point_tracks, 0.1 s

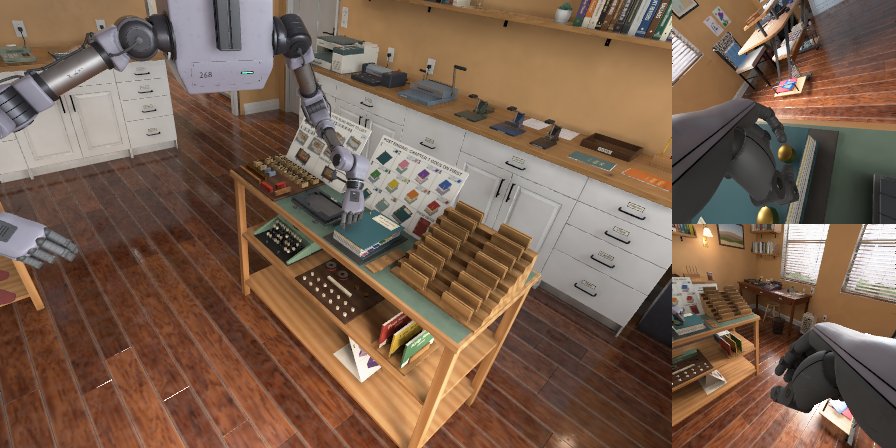R -573 56 826, 26 49 83, 91 17 -38, 14, tips 15 32 125, 22 62 125, 5 61 126, -11 40 66, -27 37 60. L 36 4 1440, -9 81 57, 8 -57 82, 17, tips 15 -24 108, 23 -69 109, 5 -44 65, -12 -42 58, -27 -39 52. Base. Camera 867, 8 -82 -56
0: (10.4, 221.8, 0.726)
1: (59.1, 248.0, 0.832)
2: (69.5, 251.2, 0.819)
3: (0.015, 0.032, 0.125)
4: (0.022, 0.062, 0.125)
5: (0.005, 0.061, 0.126)
6: (-0.011, 0.040, 0.066)
7: (-0.027, 0.037, 0.060)
10: (348.3, 196.3, 1.371)
11: (345.0, 221.2, 1.455)
12: (344.4, 227.0, 1.424)
13: (0.015, -0.024, 0.108)
14: (0.023, -0.069, 0.109)
15: (0.005, -0.044, 0.065)
16: (-0.012, -0.042, 0.058)
17: (-0.027, -0.039, 0.052)
base: (0.000, 0.000, 0.000)

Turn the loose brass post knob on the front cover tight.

0: (10.2, 221.9, 0.725)
1: (58.9, 248.1, 0.832)
2: (69.3, 251.3, 0.819)
4: (0.022, 0.062, 0.126)
6: (-0.012, 0.040, 0.066)
10: (347.8, 196.1, 1.373)
11: (342.2, 221.1, 1.455)
12: (346.7, 226.9, 1.426)
13: (0.015, -0.022, 0.109)
14: (0.023, -0.071, 0.109)
15: (0.005, -0.043, 0.072)
16: (-0.012, -0.041, 0.063)
17: (-0.027, -0.037, 0.057)
